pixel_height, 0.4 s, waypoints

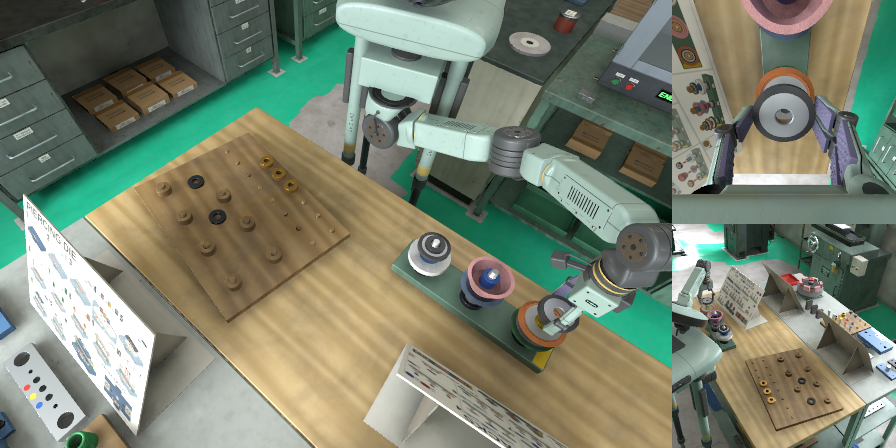R 467 659 260, 0 100 0, 64 0 77, 73. Base. Camera 835, 4 82 57, 100 -5 0

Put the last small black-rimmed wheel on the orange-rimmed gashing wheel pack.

R553314155500500500487 B500500500
